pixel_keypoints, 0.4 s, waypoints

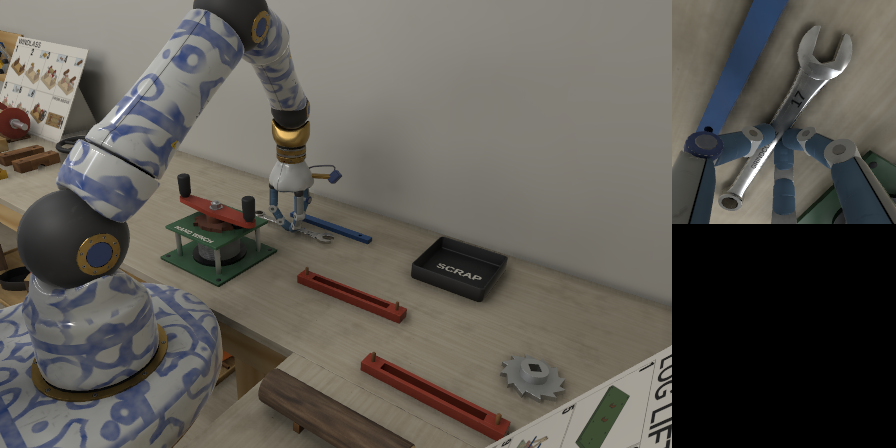R -94 1 1086, -3 89 45, -55 37 -75, 5, tips 0 -18 145, 6 4 146, -6 4 146. Base. Camera 517, 3 -89 -46

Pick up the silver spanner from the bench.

R455420498458495496453500501t500508496i487492491m513493491 B500500500
